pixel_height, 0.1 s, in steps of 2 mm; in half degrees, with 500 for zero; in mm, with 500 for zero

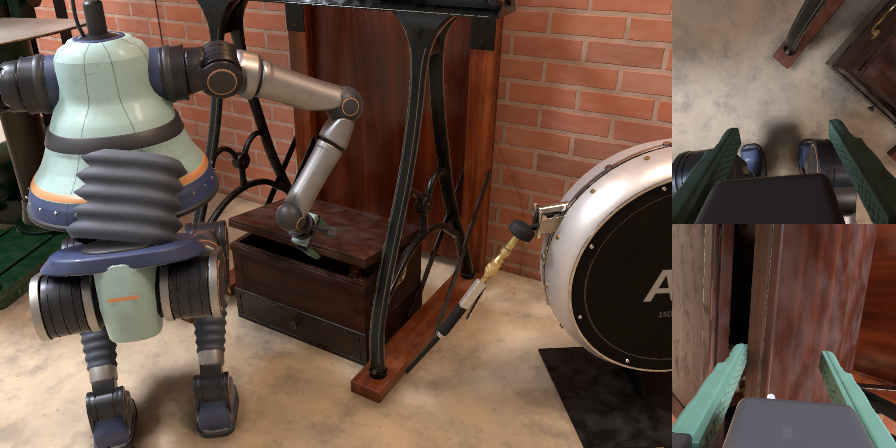R -73 848 1550, 26 68 68, 38 -72 58, 65. L -499 611 1669, 0 100 0, 98 0 19, 80. Camera 1182, -2 46 89, 100 4 0

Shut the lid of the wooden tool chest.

R319252153502501497499 L156147286
